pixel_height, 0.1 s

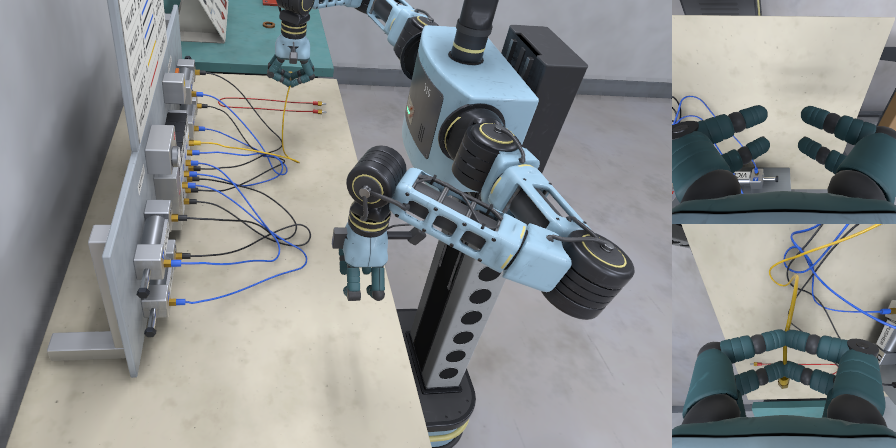R -46 641 1265, 0 100 3, -100 0 -8, 0, tips 19 -4 109, 19 7 109, -19 5 109, -19 -5 109. L 102 651 609, 0 100 0, 12 0 -99, 28, tips 19 22 109, 19 -22 109, -19 -22 109, -19 22 109. Base. Camera 842, 7 65 76, 99 -11 0

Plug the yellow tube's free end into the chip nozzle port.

R284086214502446501500t500515485i500479478m500479477r500520477 L355286191500500500499t500500500i500500500m500500500r500500500 B500500500
